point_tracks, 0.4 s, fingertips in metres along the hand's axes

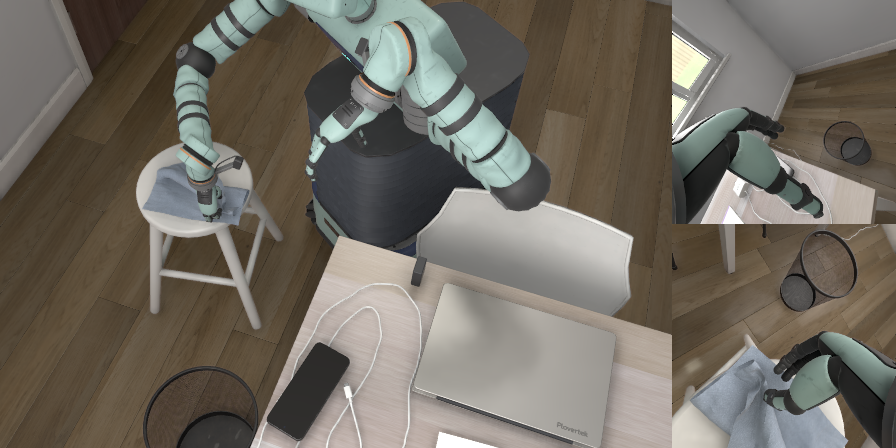R -278 -48 1642, 8 0 100, -14 99 2, 20, tips 12 23 104, 18 55 105, 4 56 105. L 2 -104 1075, 0 55 83, 81 -49 33, 81, tips 13 10 103, 18 -89 104, 3 -90 105. Camera 1846, 0 -55 -83
0: (203.5, 201.2, 1.523)
1: (218.5, 194.2, 1.642)
2: (216.1, 211.1, 1.643)
3 thumb: (0.012, 0.023, 0.104)
4 index: (0.018, 0.055, 0.105)
5 middle: (0.004, 0.056, 0.105)
10: (336.2, 101.6, 0.975)
11: (362.0, 141.1, 1.091)
12: (309.4, 170.9, 1.059)
13 thumb: (0.013, 0.010, 0.103)
14 index: (0.018, -0.089, 0.104)
15 middle: (0.003, -0.090, 0.105)

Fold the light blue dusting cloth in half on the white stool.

0: (194.9, 172.6, 1.539)
1: (213.5, 176.7, 1.659)
2: (207.1, 192.4, 1.654)
10: (336.1, 100.9, 0.975)
11: (361.9, 140.6, 1.092)
12: (309.4, 170.4, 1.059)
